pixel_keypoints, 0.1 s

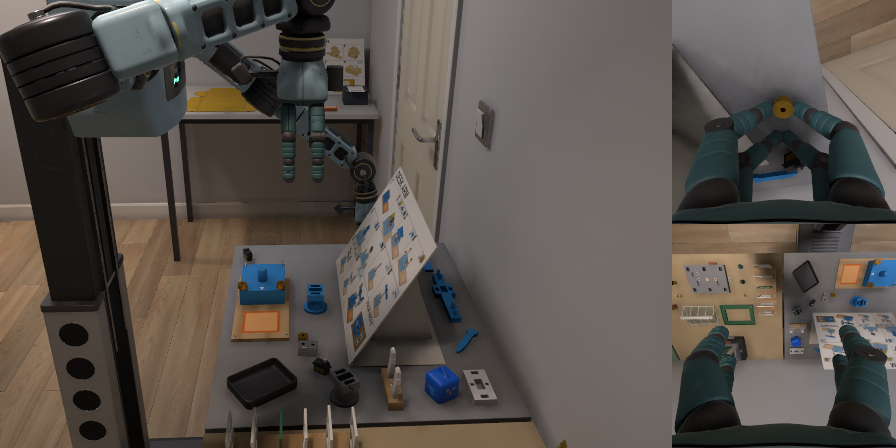R -46 -95 849, -2 90 43, -7 -43 90, 112, tips 19 -66 131, 19 66 131, -19 66 131, -19 -66 131. L 99 59 1634, 14 91 38, 29 -41 87, 16, tips 19 15 131, 19 -17 131, -19 -8 131, -19 4 131. Base. Camera 1572, 2 -90 -43

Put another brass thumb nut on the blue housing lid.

R466266500 L530469500536529496535534504t500495498i500510497m500509496r500491496
